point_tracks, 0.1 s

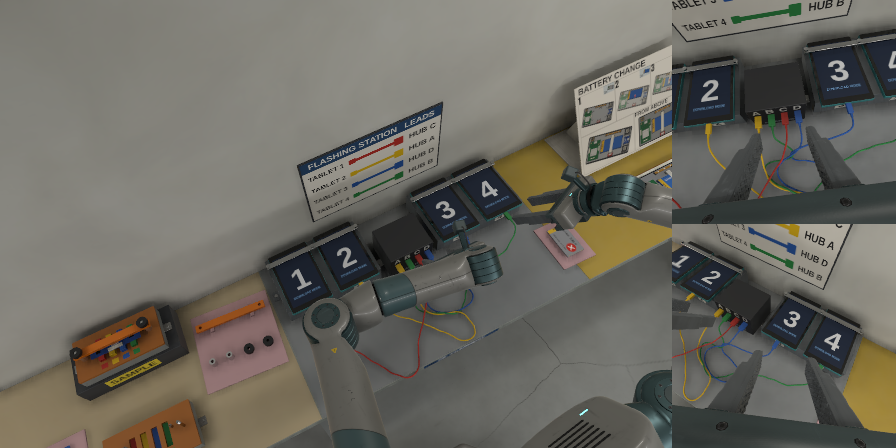R 467 -34 1231, -38 9 92, 66 -67 34, 58. L 264 89 1295, -15 1 99, 90 -41 14, 60. Base. Camera 2179, -11 -53 -84
0: (564.9, 203.1, 1.120)
1: (517.0, 219.8, 1.217)
2: (534.0, 198.7, 1.244)
10: (455.4, 260.2, 1.176)
11: (450.7, 250.9, 1.300)
12: (423.8, 263.9, 1.289)
base: (0.000, 0.000, 0.000)

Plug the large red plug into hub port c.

done
